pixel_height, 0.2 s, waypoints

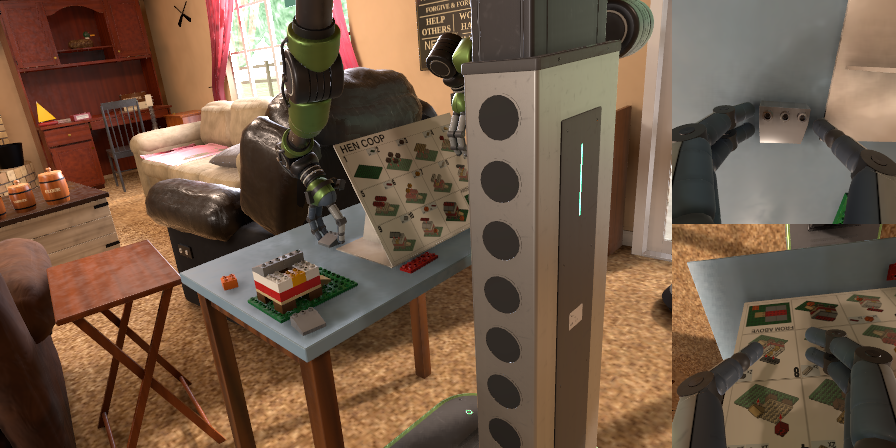R 301 265 1216, 0 100 0, -76 0 -64, 42, tips 0 -30 145, 12 30 146, -12 29 147. L -69 442 1184, 10 100 -1, 64 -7 -77, 59, tips 0 39 145, 12 -37 146, -12 -37 146. Base. Camera 462, -4 33 94, 99 13 0

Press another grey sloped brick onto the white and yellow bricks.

R469146197500500500501t500500500i500499501m500500500 L330234020500500500477t500488500i500512500m500512500 B500500500
